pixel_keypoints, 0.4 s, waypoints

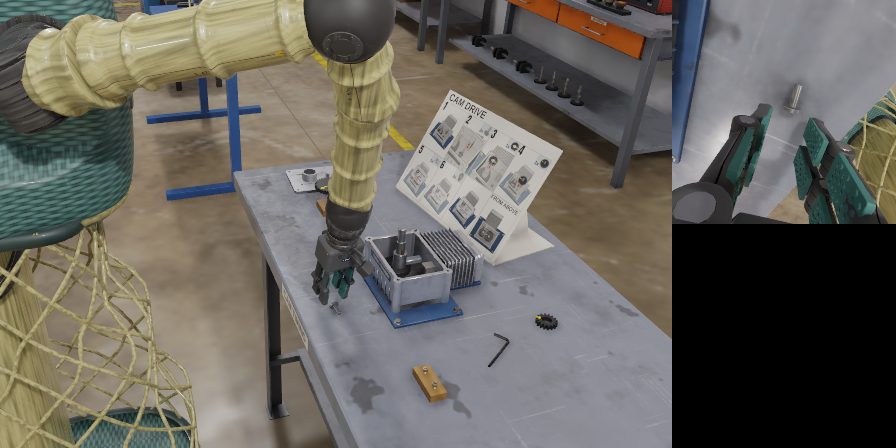R -11 133 1420, -15 70 69, -87 24 -43, 34. Base. Camera 1757, 3 -86 -52

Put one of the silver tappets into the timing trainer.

R503545506505597505482609505 B500500500
